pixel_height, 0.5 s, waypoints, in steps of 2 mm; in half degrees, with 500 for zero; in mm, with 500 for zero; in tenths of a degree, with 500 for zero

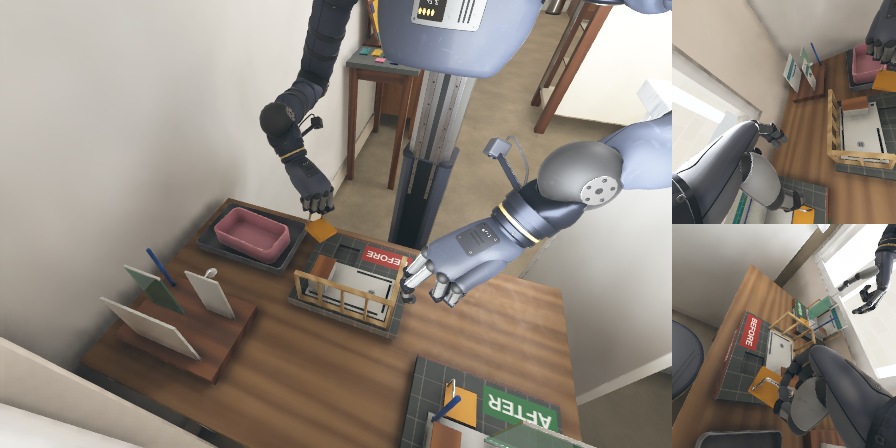R -49 513 515, -7 99 -11, 75 -2 -66, 0, tips 18 37 106, 19 51 108, 7 45 62, -10 43 56, -22 42 51. L 150 398 244, 0 100 1, 97 0 25, 75, tips 15 -2 124, 24 -92 125, 7 -91 126, -10 -41 66, -21 -39 59. Base. Camera 1487, 0 73 68, 100 1 0

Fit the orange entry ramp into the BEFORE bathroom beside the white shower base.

R337228468500462499501t501509495i502491494m500500501r499499500l501499500 L436284544500500500500t500501500i500500500m500500500r500500500l500499499 B500500500
